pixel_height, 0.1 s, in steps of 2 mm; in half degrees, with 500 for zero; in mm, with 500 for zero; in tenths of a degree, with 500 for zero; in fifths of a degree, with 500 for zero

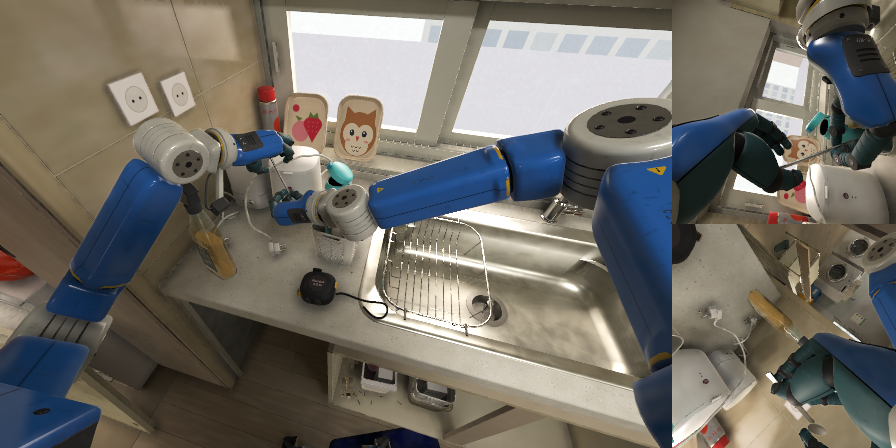R -100 384 471, -22 23 95, -91 30 -28, 0, tips 15 39 124, 20 51 125, 4 53 125. L -127 312 493, 1 76 65, -83 37 -41, 34, tips 15 -22 124, 21 -71 125, 5 -71 125. Base. Head 0 45. Camera 1595, 1 71 71, 100 -1 0

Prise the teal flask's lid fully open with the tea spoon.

R289195606493503498500t502518492i499488494m501494496 L274162641510506509490t500495500i500505500m500505500 B500500500
